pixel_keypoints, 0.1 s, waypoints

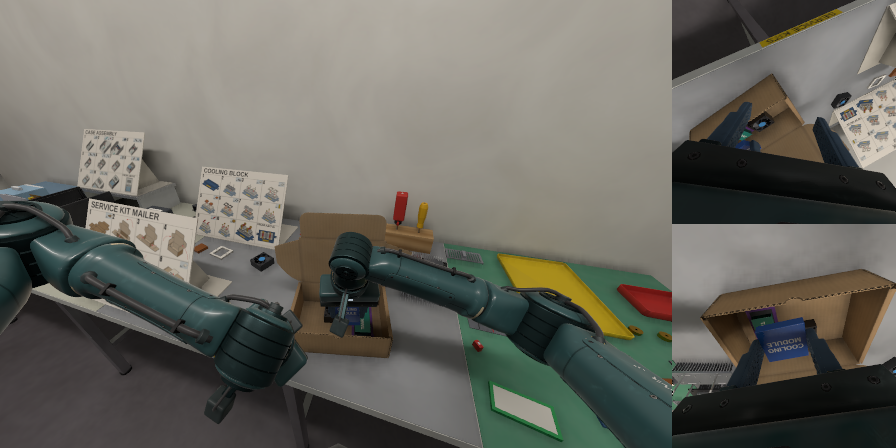R 26 198 507, 1 71 71, -100 0 1, 54. L -105 210 419, -11 41 91, -65 -72 24, 80. Base. Camera 545, 0 -86 -50

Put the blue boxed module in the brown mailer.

R513589498526629500496629499 L434671501429635499459698503 B514520465
